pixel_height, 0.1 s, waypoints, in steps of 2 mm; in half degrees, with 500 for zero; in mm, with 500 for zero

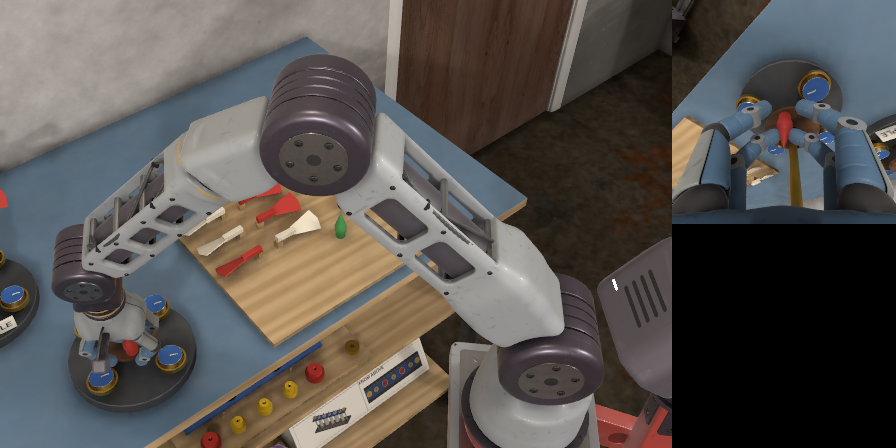R -306 1004 697, -1 98 20, -100 0 -5, 26, tips 18 -21 147, 18 21 146, -18 12 143, -18 -12 144. Camera 1906, 0 73 69, 100 0 0

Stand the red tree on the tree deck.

R126346450500500500501t500500500i500500500m500514500r500487500
